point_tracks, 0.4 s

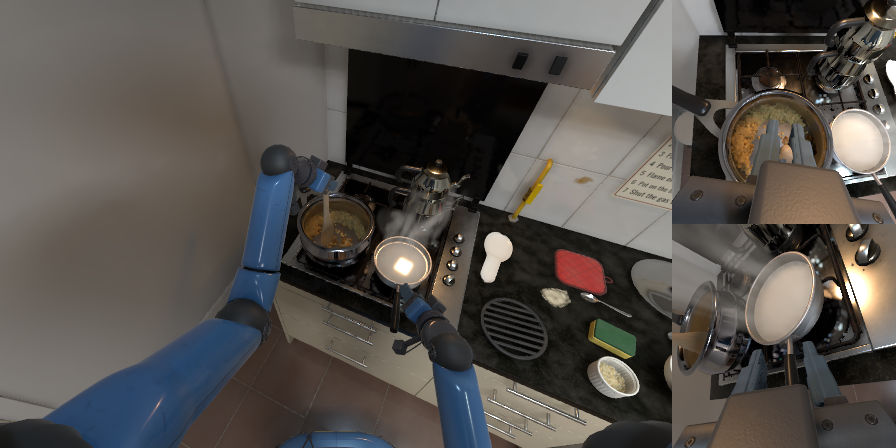R 197 185 773, -8 -26 96, 76 61 22, 42. L -17 -109 805, 44 6 90, 77 49 -41, 14. Base. Head 0 50. Camera 911, 0 -64 -77
0: (428.4, 320.5, 0.657)
1: (402.5, 287.3, 0.766)
2: (419.3, 300.7, 0.780)
10: (305.3, 173.2, 0.697)
11: (333.6, 185.3, 0.798)
12: (324.1, 179.9, 0.811)
base: (0.000, 0.000, 0.000)
head: (0.001, 0.872)

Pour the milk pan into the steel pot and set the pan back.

0: (428.5, 320.5, 0.657)
1: (402.5, 287.3, 0.766)
2: (419.3, 300.7, 0.780)
10: (321.5, 174.1, 0.695)
11: (345.9, 185.1, 0.798)
12: (340.1, 181.9, 0.806)
head: (0.004, 0.871)
